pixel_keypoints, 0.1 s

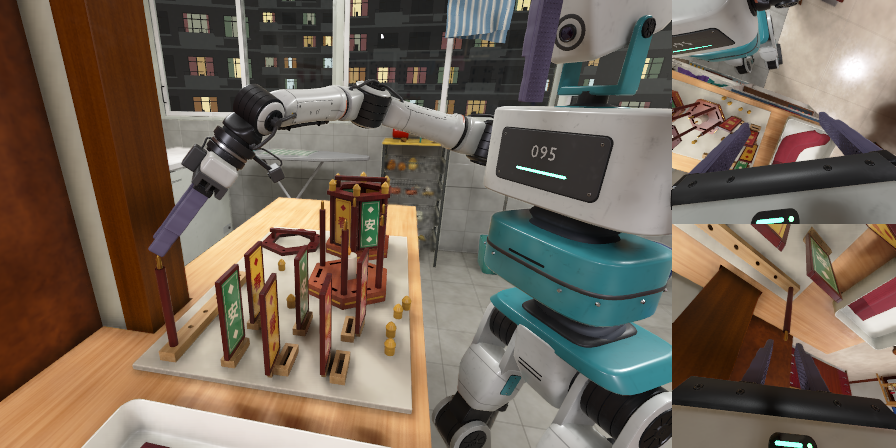R -278 26 544, -61 79 6, 33 33 -88, 40. L 230 -120 300, -1 94 34, 30 33 -90, 128. Base. Camera 442, 1 -94 -34

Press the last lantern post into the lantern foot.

R371434500329513500324534500 L800096500 B500500500
